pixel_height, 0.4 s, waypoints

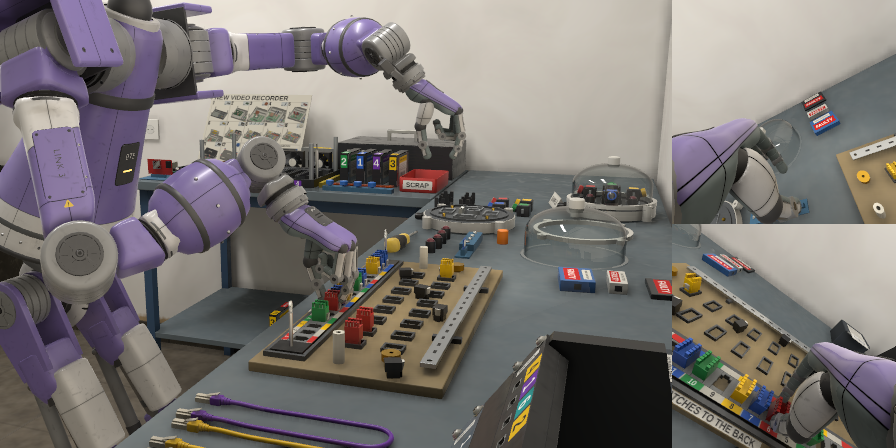R -4 337 1071, 4 100 -1, 93 -4 -35, 7, tips 14 30 124, 16 59 125, 7 45 63, -10 43 56. L 197 165 1409, 0 100 0, -100 0 8, 19, tips 15 -23 125, 15 -70 125, 6 -43 74, -10 -40 66. Base. Camera 384, 0 21 98, 100 0 0

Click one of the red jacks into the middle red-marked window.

R332292048500500501493t505534485i506468484m500500500r500500500 L440151219500500500499t500500500i500500500m500499499r500499499 B500500500
